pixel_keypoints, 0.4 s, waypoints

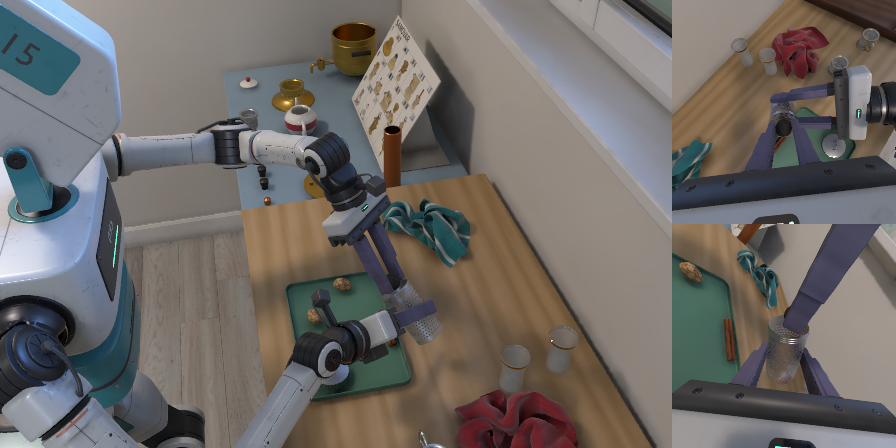R 144 162 1270, 67 -15 73, 64 -39 -67, 57. L 98 101 1250, 44 83 34, -56 55 -62, 29. Base. Camera 1053, -4 -77 -64

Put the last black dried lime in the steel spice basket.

R536658500565640498591623502 L525499500545598497562567503 B500500500
